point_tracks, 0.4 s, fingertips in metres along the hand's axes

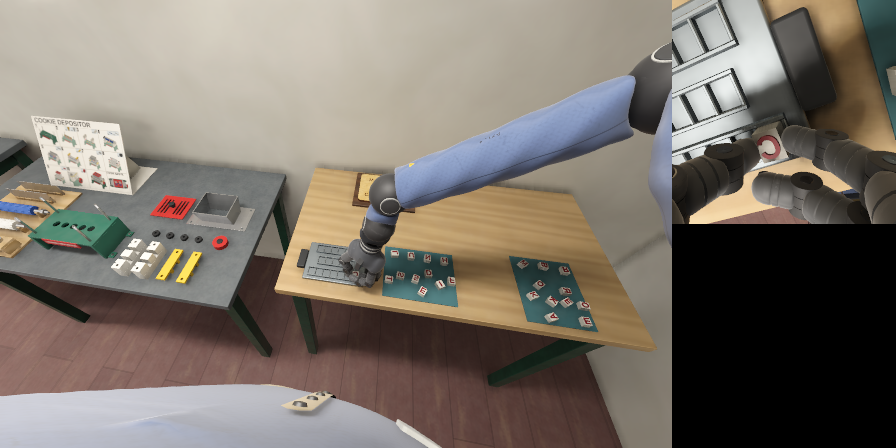R 67 167 851, -13 62 77, 81 51 -27, 5, tips 0 -29 179, 15 7 174, -15 -11 160. Base. Camera 798, 0 -64 -77
0: (364.6, 256.4, 0.758)
1: (353.0, 274.2, 0.854)
2: (359.6, 278.7, 0.847)
3 thumb: (0.000, -0.029, 0.179)
4 index: (0.015, 0.007, 0.174)
5 middle: (-0.015, -0.011, 0.160)
base: (0.000, 0.000, 0.000)

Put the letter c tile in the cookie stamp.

0: (364.5, 256.6, 0.759)
1: (352.4, 274.0, 0.856)
2: (360.0, 279.3, 0.848)
3 thumb: (0.000, -0.032, 0.178)
4 index: (0.015, 0.009, 0.174)
